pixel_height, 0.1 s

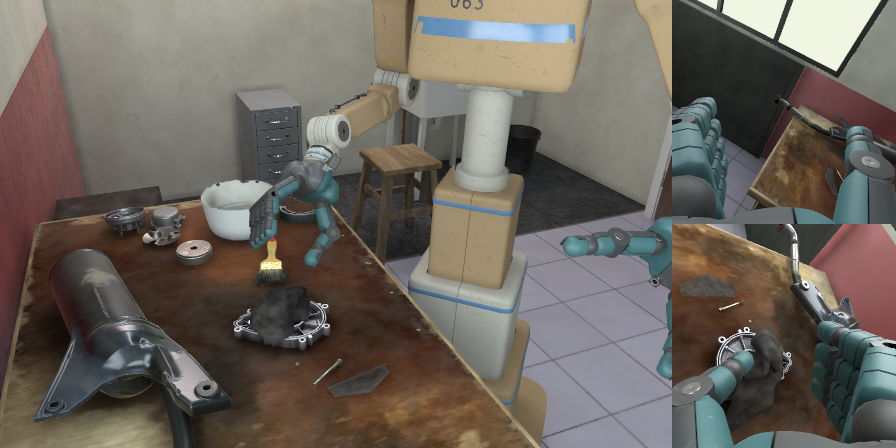R -92 532 960, -29 58 -77, -85 -52 -7, 79, tips 0 -54 180, 43 51 183, 14 51 183, -14 51 183, -43 51 183. L 394 433 637, -80 13 -59, -58 -42 70, 156, tips 0 97 180, 43 -93 183, 14 -93 183, -14 -93 183, -43 -93 183. Camera 700, 0 46 89, 100 0 0

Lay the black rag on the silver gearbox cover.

R289233184500500500501t500499500i500501500m500501500r500501500l500501500 L633294267500500500500
